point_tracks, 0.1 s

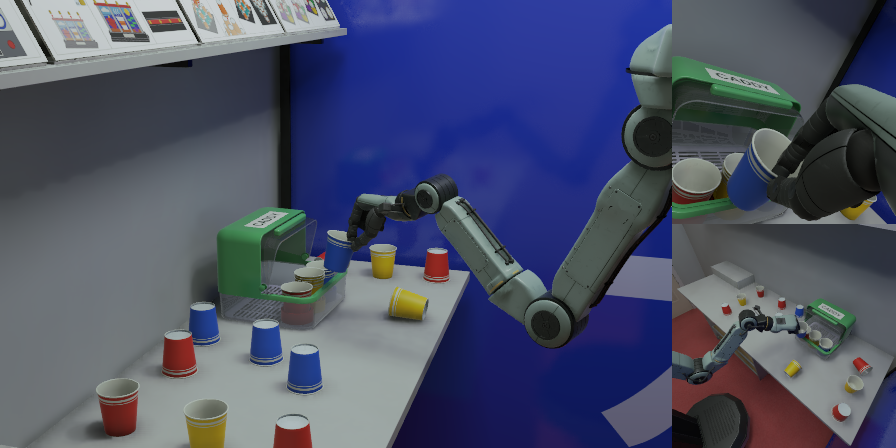R 43 41 1934, -41 79 46, -41 -61 67, 0, tips 20 49 148, 23 64 150, 8 54 76, -13 51 67. Base. Camera 742, 1 -97 -26
0: (377.4, 198.7, 1.879)
1: (356.0, 244.2, 1.927)
2: (352.2, 238.6, 1.941)
3: (0.020, 0.049, 0.148)
4: (0.023, 0.064, 0.150)
5: (0.008, 0.054, 0.076)
6: (-0.013, 0.051, 0.067)
base: (0.000, 0.000, 0.000)

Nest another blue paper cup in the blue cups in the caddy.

0: (371.3, 195.4, 1.936)
1: (350.1, 238.0, 1.990)
2: (347.3, 232.3, 2.004)
3: (0.021, 0.058, 0.145)
4: (0.024, 0.056, 0.146)
5: (0.008, 0.053, 0.077)
